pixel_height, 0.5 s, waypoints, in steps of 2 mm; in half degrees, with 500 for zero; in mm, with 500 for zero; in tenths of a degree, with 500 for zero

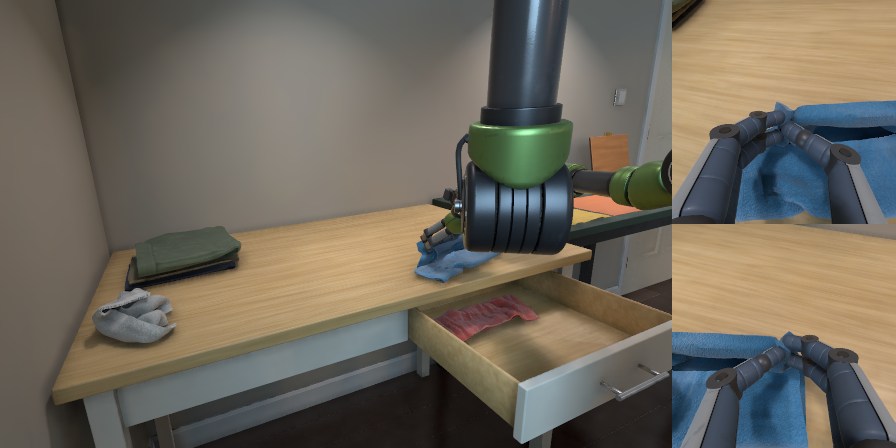R 357 302 1004, -48 62 62, 73 -11 67, 0, tips 0 -7 142, 12 7 144, -12 8 144. L 224 303 893, -50 65 57, 82 16 54, 0, tips 0 6 141, 12 -7 144, -12 -7 144. Base. Camera 1184, -1 26 97, 100 5 0

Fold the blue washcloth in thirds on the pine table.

R477235433522493518500t500517490i500486493m500485493 L438250433521509518500t500483490i500515493m500514493 B500500500
